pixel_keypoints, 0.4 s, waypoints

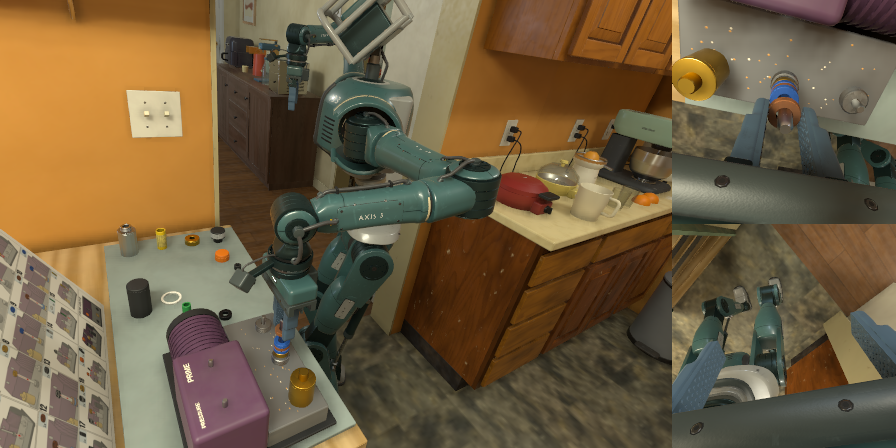R -146 -412 1266, -13 87 47, -2 -48 88, 110. L -89 173 635, -13 87 47, -51 -47 72, 27. Base. Camera 604, 13 -87 -47

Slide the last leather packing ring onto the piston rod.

R459262500 L452581517442651512451676519
